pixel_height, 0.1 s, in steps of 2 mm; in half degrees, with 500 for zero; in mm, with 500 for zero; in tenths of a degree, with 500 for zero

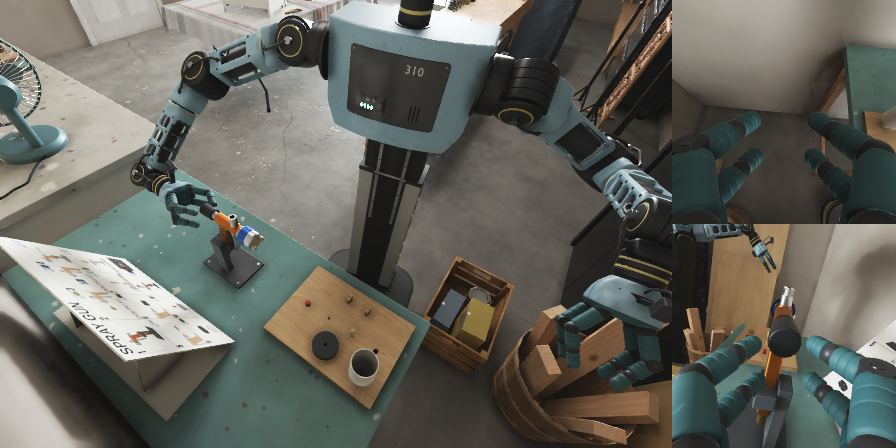R -301 578 527, 81 0 -59, -57 -24 -79, 36, tips 19 -26 131, 19 26 131, -19 25 130, -19 -25 131. L 394 468 149, -35 71 -62, -87 0 49, 39, tips 19 28 131, 19 -27 131, -19 -27 131, -19 27 131. Base. Camera 1559, 3 75 66, 100 -4 0

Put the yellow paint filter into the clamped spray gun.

R194206493515512502499t500500500i500500500m500501500r500499500 L590363546500500500499i500500500m500500500r500500500 B500500500
